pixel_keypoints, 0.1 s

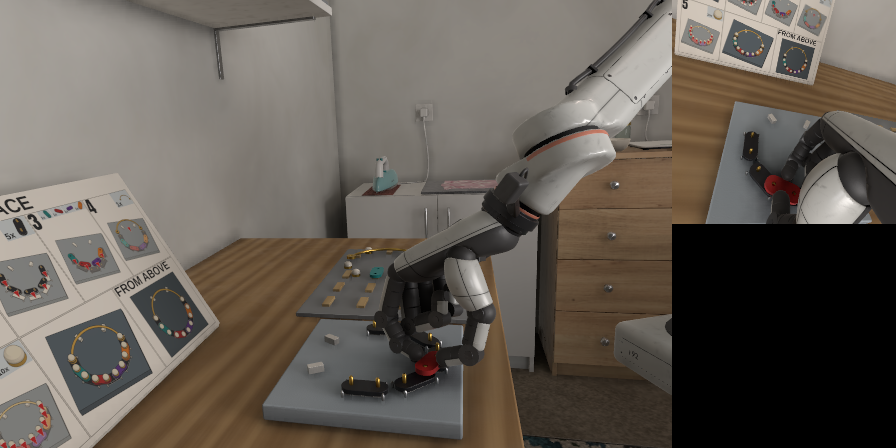R 112 169 587, -4 100 -1, -79 -3 61, 7, tips 25 45 155, 25 84 157, 9 63 89, -15 60 80, -31 59 72. Base. Camera 334, -6 -97 -22

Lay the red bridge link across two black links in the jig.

R596564501599715505585710498t501507497i501494498m500500501r500500500l501500500 B500500500
